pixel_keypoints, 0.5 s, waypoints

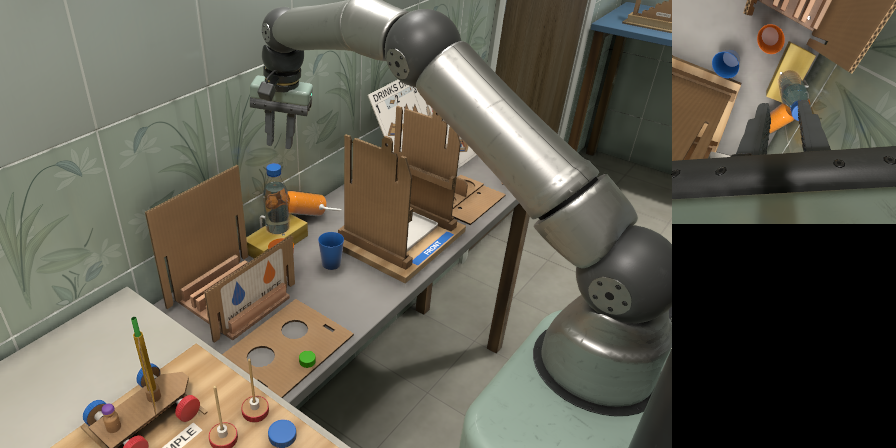R -111 -166 1236, -9 79 61, -98 -17 8, 27. Base. Camera 881, 0 -82 -58

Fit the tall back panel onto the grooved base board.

R356337436368429435349410452 B500500500
